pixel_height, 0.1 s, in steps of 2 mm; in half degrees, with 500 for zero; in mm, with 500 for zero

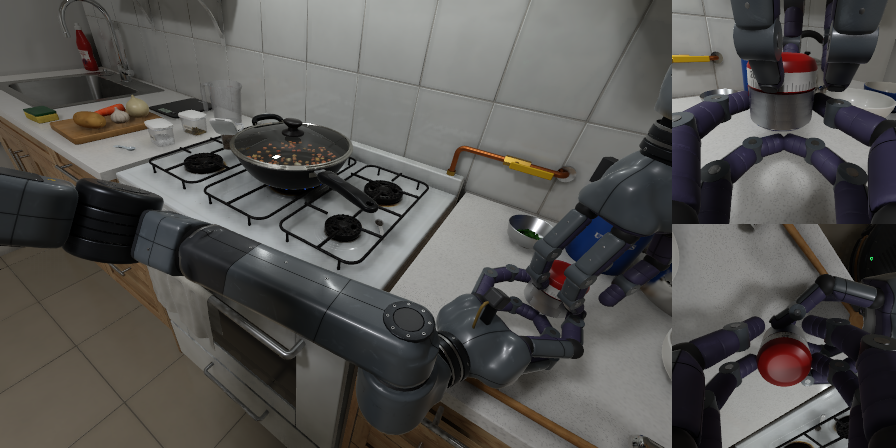R 337 281 288, 0 100 0, -97 0 -26, 36, tips 22 -27 176, 22 27 176, -22 36 177, -22 -37 178. L 326 343 303, 89 0 45, 45 0 -89, 54, tips 22 34 176, 22 -40 176, -22 -6 168, -22 7 168. Camera 1352, 4 58 81, 100 -8 0

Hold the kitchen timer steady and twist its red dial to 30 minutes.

R574284537500544500500t500500500i500501499m500452480r500549480 L541306505500499500485t500464485i500551479m500519490r500481490
